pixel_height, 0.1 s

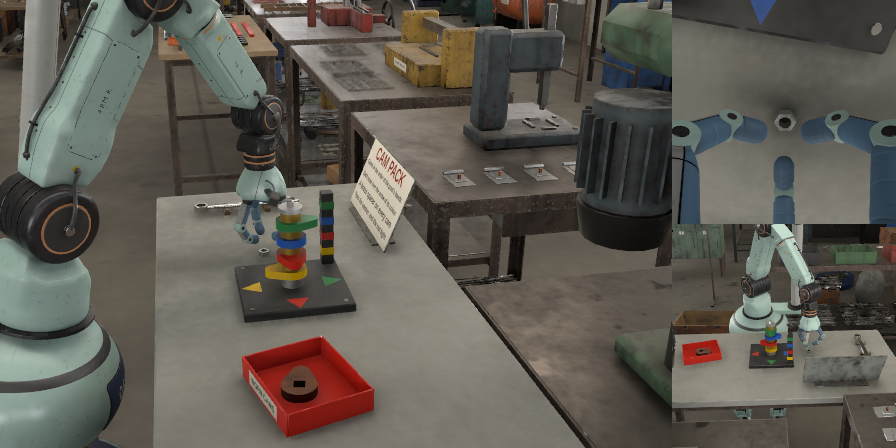R -144 605 1398, 1 100 1, -99 1 16, 31, tips 0 -24 133, 21 12 133, -20 12 133. Base. Camera 640, 0 38 92, 100 0 0

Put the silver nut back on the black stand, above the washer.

R263243023500499500501t500500500i501500500m500501500
